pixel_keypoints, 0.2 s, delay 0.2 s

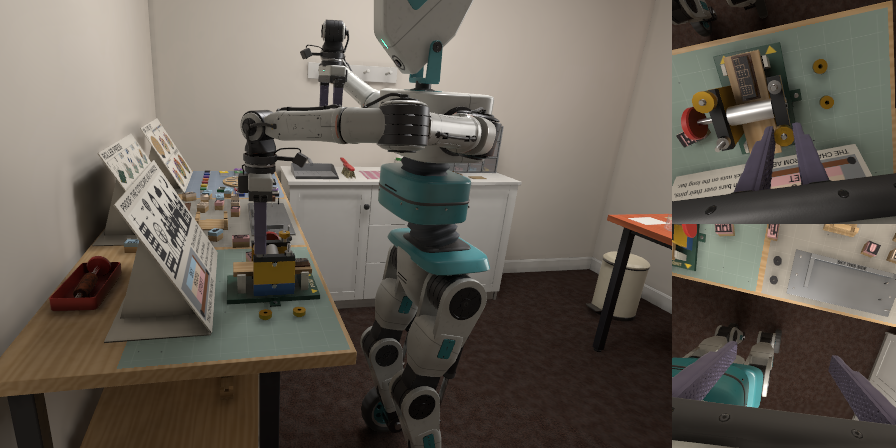R -20 -308 1366, -5 95 31, -29 -31 91, 128. L -166 47 982, -5 95 31, 16 31 -94, 25. Base. Camera 1327, 5 -95 -31

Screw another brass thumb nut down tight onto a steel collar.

R494287500 L424452499421538491426523507 B500500500
